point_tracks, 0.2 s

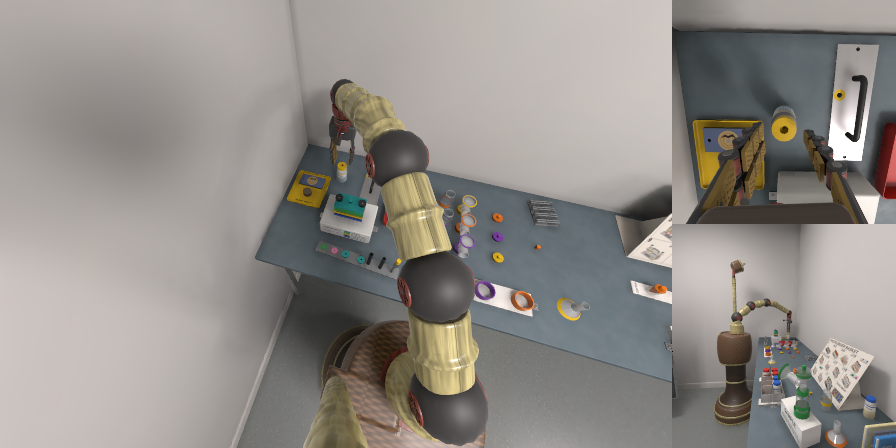R 25 -265 999, 0 47 88, 97 20 -11, 52. Base. Camera 895, 0 -47 -88
0: (342.0, 134.0, 0.893)
1: (332.5, 155.9, 1.003)
2: (350.0, 159.0, 0.995)
base: (0.000, 0.000, 0.000)

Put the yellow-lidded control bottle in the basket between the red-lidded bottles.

0: (342.1, 133.9, 0.896)
1: (332.6, 155.7, 1.006)
2: (350.1, 158.8, 0.998)
